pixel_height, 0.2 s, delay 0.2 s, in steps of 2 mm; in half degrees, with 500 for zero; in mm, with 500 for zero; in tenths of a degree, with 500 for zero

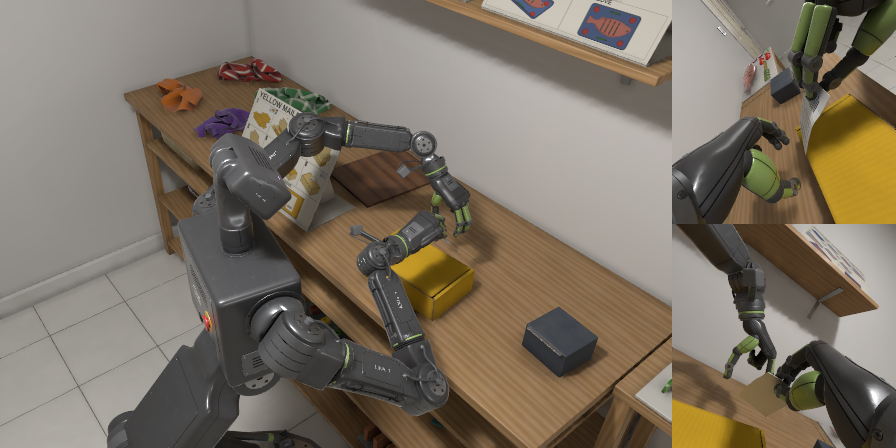R 239 971 1225, 58 63 52, 52 -78 35, 0, tips 16 40 124, 23 52 125, 7 50 124, -10 43 56, -22 42 51. L 285 1025 1318, 2 100 -2, -72 3 69, 52, tips 15 -14 124, 24 -80 125, 7 -80 125, -10 -40 66, -21 -39 60. Base. Camera 2022, 0 61 79, 100 0 0

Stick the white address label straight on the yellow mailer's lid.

R426229516497499504500t500512496i498493497m499493496r500500500l500500500 L446224498500500500501t500500500i500500500m500500500r500500499l500500500 B500500500
